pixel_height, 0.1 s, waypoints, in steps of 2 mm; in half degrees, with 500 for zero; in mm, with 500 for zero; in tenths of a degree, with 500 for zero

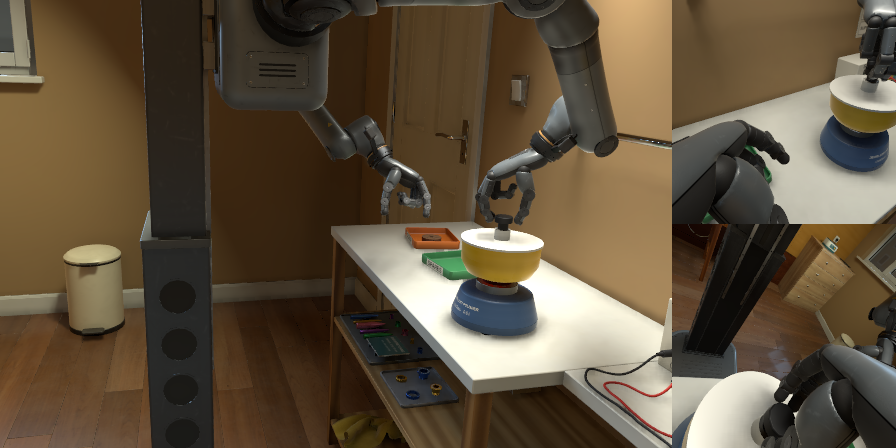R 332 270 1130, 1 100 1, -92 0 39, 36, tips 17 20 123, 26 73 125, 6 73 124, -13 40 66. L 170 320 1355, -3 84 -54, -100 -7 -5, 53, tips 17 1 124, 28 -93 125, 6 -44 75, -13 -40 67. Base. Camera 1248, 1 25 97, 100 -3 0

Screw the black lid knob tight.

R503213490498398500501t500500500i500500499r500501499 L404210464t500500500i501500500m500500499r500500500 B500500500
